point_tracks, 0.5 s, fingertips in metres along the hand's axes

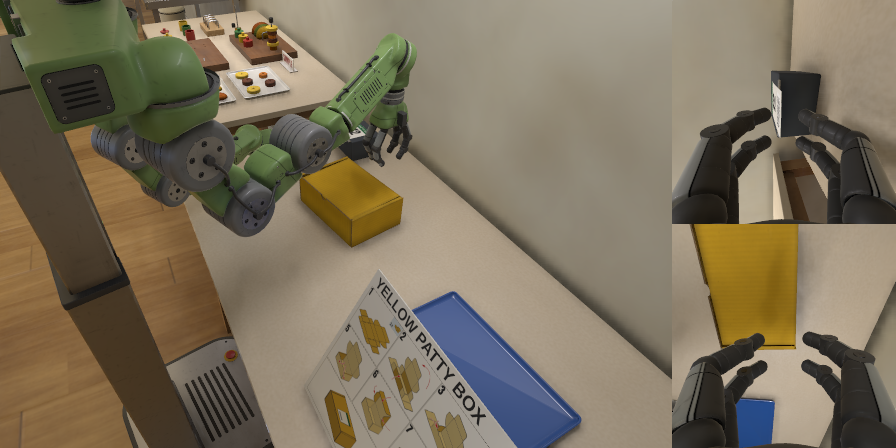R 128 -177 1153, -1 76 65, 81 -37 45, 42, tips 18 -29 146, 18 29 147, -18 29 146, -18 -29 147. L -39 -282 1478, 88 -12 46, -18 81 56, 30, tips 18 23 147, 18 -22 147, -18 -23 147, -18 23 147. Base. Camera 1618, 0 -76 -65
0: (388.9, 110.3, 1.075)
1: (375.6, 157.3, 1.139)
2: (394.0, 150.0, 1.167)
3 thumb: (0.018, -0.029, 0.146)
4 index: (0.018, 0.029, 0.147)
5 middle: (-0.018, 0.029, 0.146)
6 ring: (-0.018, -0.029, 0.147)
10: (289.1, 138.0, 1.423)
11: (321.8, 143.8, 1.492)
12: (324.4, 129.9, 1.464)
13 thumb: (0.018, 0.023, 0.147)
14 index: (0.018, -0.022, 0.147)
15 middle: (-0.018, -0.023, 0.147)
16 ring: (-0.018, 0.023, 0.147)
base: (0.000, 0.000, 0.000)

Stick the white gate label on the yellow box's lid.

0: (388.2, 110.3, 1.075)
1: (375.2, 157.4, 1.139)
2: (393.8, 150.0, 1.167)
10: (295.0, 137.1, 1.430)
11: (327.2, 142.9, 1.499)
12: (329.9, 128.9, 1.471)
14 index: (0.018, -0.023, 0.147)
